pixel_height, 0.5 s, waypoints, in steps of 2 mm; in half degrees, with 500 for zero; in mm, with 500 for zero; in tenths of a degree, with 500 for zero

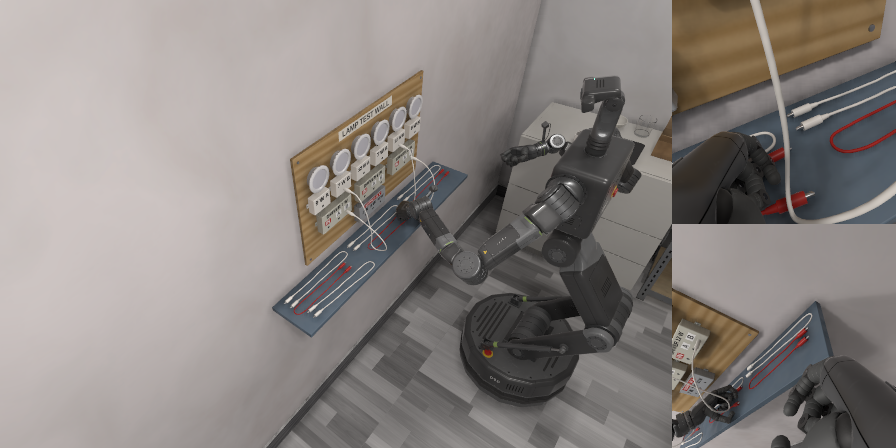R 674 1141 1590, -69 6 -72, -67 33 66, 9, tips 17 30 106, 18 64 107, 6 44 74, -10 41 66, -22 39 60. L 251 1269 1404, 31 91 29, 70 -1 -71, 26, tips 16 -18 108, 16 -73 108, 6 -44 75, -10 -40 66, -22 -39 60. Base. Camera 2149, -3 68 73, 100 5 0

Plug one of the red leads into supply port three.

R508160504500500500500t500500500i499500500m499500500r500500499l500500500 L411217436501502501483t501488497i503517496m500500498r500500498l500500498 B500500500
